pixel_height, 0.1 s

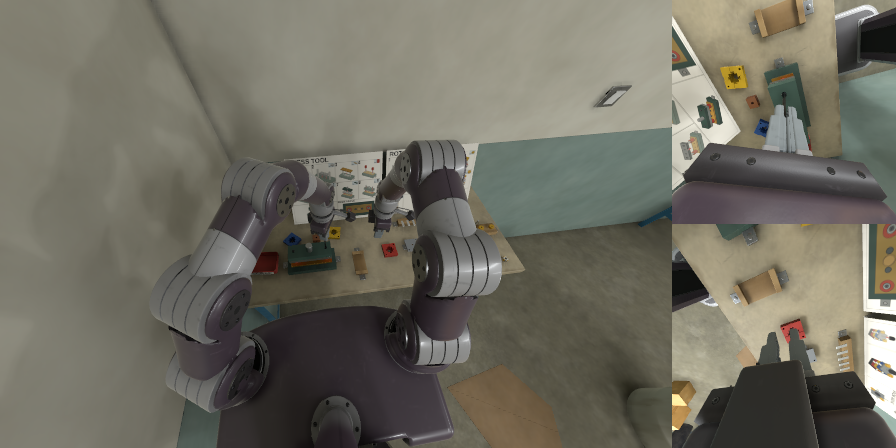R 156 710 451, 0 100 0, 5 0 100, 18. L -41 674 414, 0 100 1, -33 1 -94, 4. Camera 881, 0 82 57, 100 0 0

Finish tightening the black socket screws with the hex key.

R377231171 L324235205500553501496
